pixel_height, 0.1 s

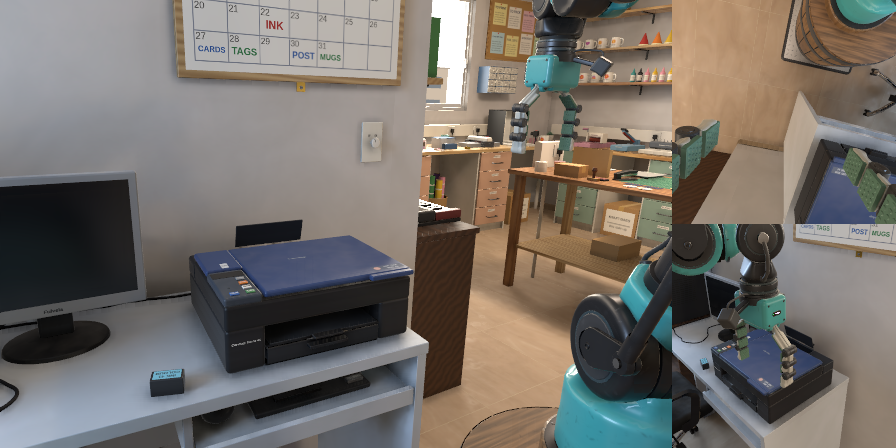R 372 87 866, 0 100 0, -87 0 -50, 116. Camera 477, 1 26 97, 100 -2 0

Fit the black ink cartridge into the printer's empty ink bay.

R521157380501502500494
